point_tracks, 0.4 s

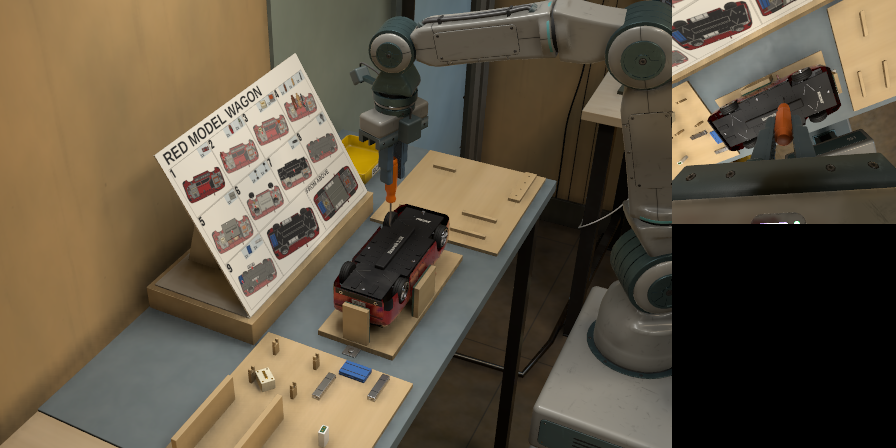R 92 -83 1459, 1 82 57, 73 -39 55, 17. Camera 983, -2 -82 -57
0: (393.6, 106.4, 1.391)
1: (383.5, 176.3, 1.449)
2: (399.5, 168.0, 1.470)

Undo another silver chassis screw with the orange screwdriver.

0: (382.2, 112.1, 1.377)
1: (373.9, 177.8, 1.446)
2: (386.4, 178.9, 1.443)
